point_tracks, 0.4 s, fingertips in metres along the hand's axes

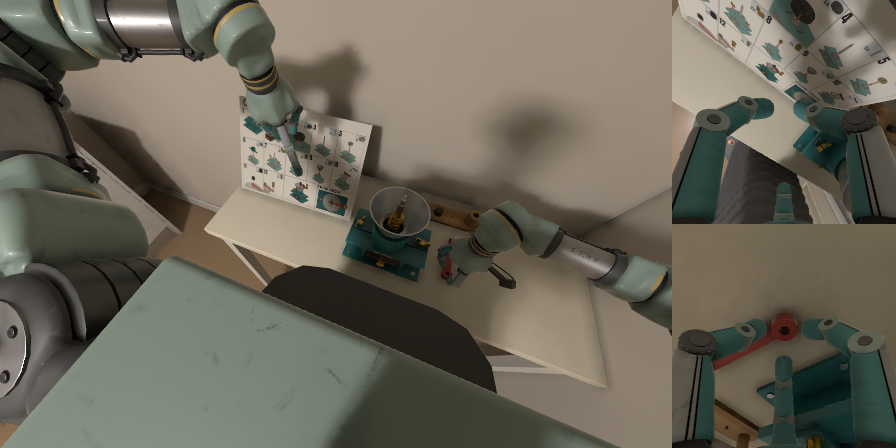R 321 129 621, 0 53 85, -99 9 -5, 37, tips 0 -27 147, 23 13 146, -23 13 146. L -116 -209 528, 6 23 97, 65 -74 14, 78, tips 0 19 146, 17 -10 147, -90 -52 134. Base. Camera 637, 0 -53 -85
0: (473.3, 251.2, 0.520)
1: (460.7, 268.4, 0.623)
2: (440.6, 270.4, 0.620)
3 thumb: (0.000, -0.027, 0.147)
4 index: (0.023, 0.013, 0.146)
5 middle: (-0.023, 0.013, 0.146)
10: (267.9, 94.1, 0.411)
11: (299.9, 120.1, 0.535)
12: (271.4, 148.9, 0.521)
13 thumb: (0.000, 0.019, 0.146)
14 index: (0.017, -0.010, 0.147)
15 middle: (-0.090, -0.052, 0.134)
base: (0.000, 0.000, 0.000)

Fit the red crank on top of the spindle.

0: (467.8, 255.5, 0.541)
1: (456.6, 271.5, 0.644)
2: (436.9, 273.4, 0.641)
4 index: (0.024, 0.013, 0.146)
5 middle: (-0.024, 0.013, 0.146)
10: (267.9, 94.0, 0.411)
11: (300.0, 120.1, 0.535)
12: (271.4, 149.0, 0.521)
